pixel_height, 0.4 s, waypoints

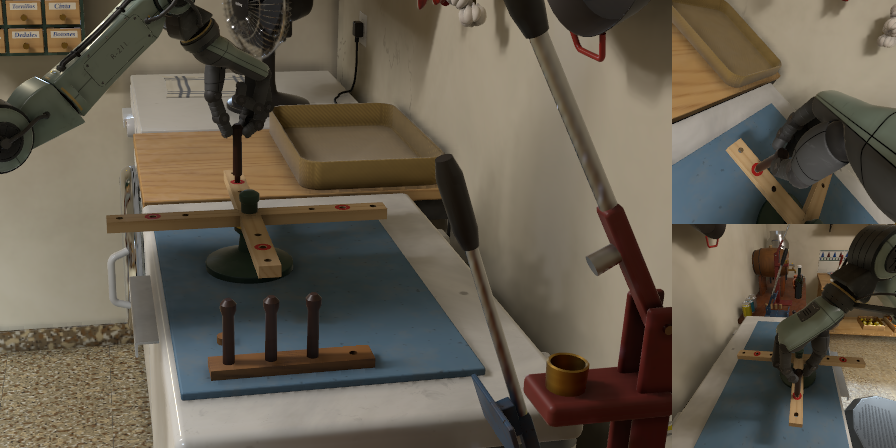R -154 479 1733, 0 100 0, 87 0 50, 12, tips 20 40 148, 31 70 150, 8 71 149, -13 51 67. Base. Camera 681, 1 35 94, 100 -3 0

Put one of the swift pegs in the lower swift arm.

R236127199500500500488t500509498i499496499m500496499r500500500 B500500499
